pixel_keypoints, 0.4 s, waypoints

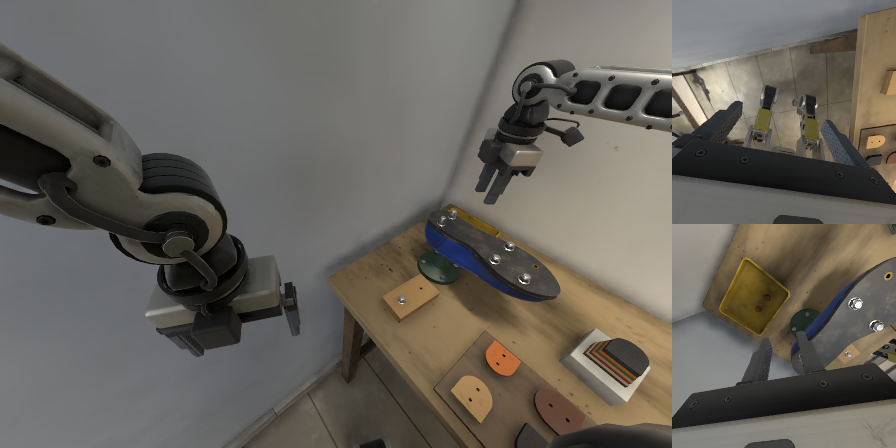R 329 -69 511, 1 74 67, -4 67 -74, 36. L -115 143 303, 0 74 67, 98 -14 16, 110. Base. Camera 492, 0 -74 -67

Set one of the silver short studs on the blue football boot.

R656376321622455357633482344 L379584499 B500500500
